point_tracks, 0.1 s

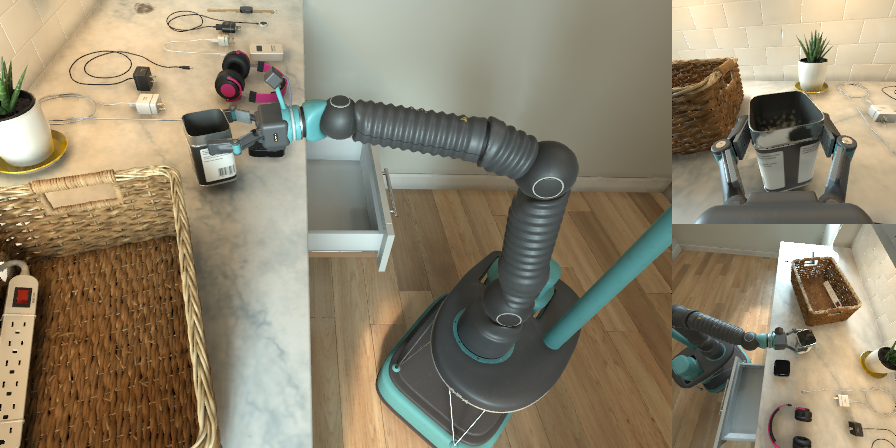R -221 -164 739, -98 14 -14, -20 -74 64, 76. Camera 1485, 8 -66 -74
0: (278.3, 123.7, 0.756)
1: (211.4, 147.9, 0.709)
2: (210.9, 115.7, 0.770)

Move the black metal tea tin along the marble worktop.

0: (294.0, 131.1, 0.755)
1: (228.1, 154.4, 0.710)
2: (226.2, 124.9, 0.766)
